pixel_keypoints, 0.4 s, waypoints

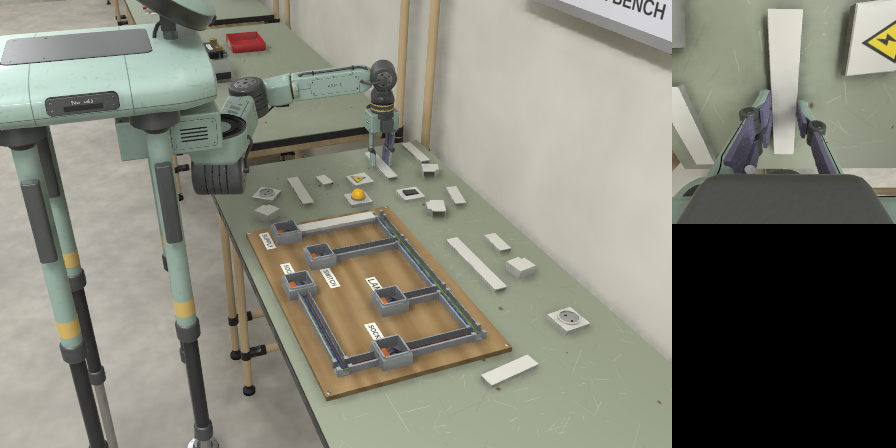R 125 -184 1958, 0 86 52, -94 17 -29, 29. Base. Camera 876, 0 -86 -52

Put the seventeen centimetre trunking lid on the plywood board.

R549337459554397460541400461 B500500500
